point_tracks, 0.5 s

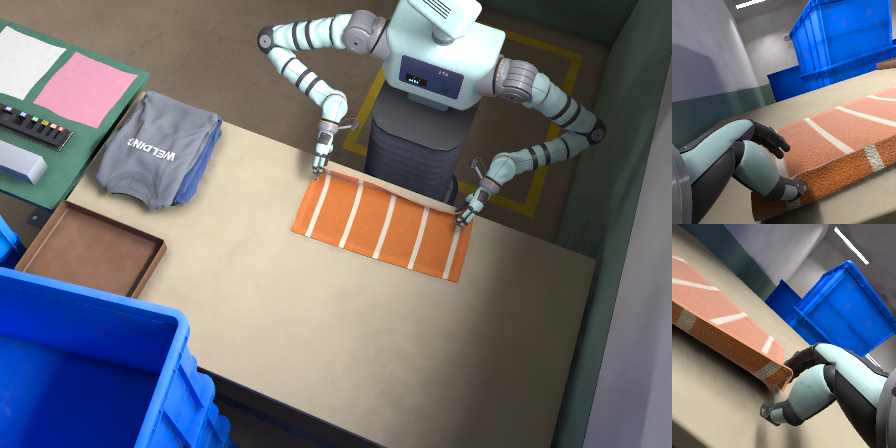R -43 -180 2173, -10 75 66, -36 59 -72, 40, tips 13 13 104, 17 66 105, 3 65 105. L 378 -26 2113, -60 49 63, 17 -69 71, 40, tips 13 -13 104, 18 -66 105, 3 -66 105. Base. Camera 2671, 5 -47 -88
0: (324.6, 135.3, 2.094)
1: (324.9, 161.6, 2.194)
2: (317.8, 171.6, 2.151)
3: (0.013, 0.013, 0.104)
4: (0.017, 0.066, 0.105)
5: (0.003, 0.065, 0.105)
10: (485.6, 194.4, 2.037)
11: (457.4, 207.9, 2.134)
12: (456.4, 221.2, 2.092)
13: (0.013, -0.013, 0.104)
14: (0.018, -0.066, 0.105)
15: (0.003, -0.066, 0.105)
base: (0.000, 0.000, 0.000)

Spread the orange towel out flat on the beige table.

0: (325.8, 132.9, 2.095)
1: (325.8, 159.6, 2.195)
2: (318.9, 169.3, 2.152)
3: (0.013, 0.012, 0.104)
4: (0.016, 0.059, 0.104)
5: (0.006, 0.070, 0.106)
10: (486.7, 192.0, 2.039)
11: (458.3, 205.9, 2.135)
12: (457.5, 218.9, 2.092)
base: (-0.031, 0.001, -0.004)
